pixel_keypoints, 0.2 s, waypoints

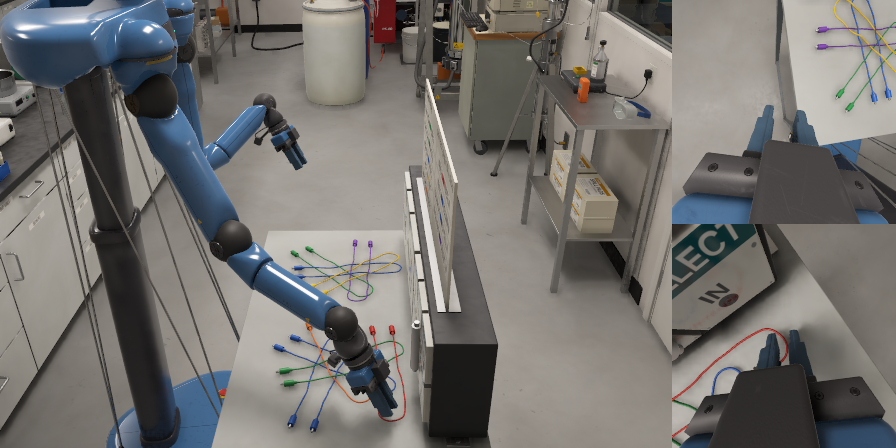R 114 404 1425, 47 86 22, -46 45 -77, 16. L -120 -201 2152, 50 83 27, -33 47 -82, 28. Base. Camera 1094, -3 -87 -49

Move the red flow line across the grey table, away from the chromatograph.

R526715507553772506547789506 L445362500 B500500500
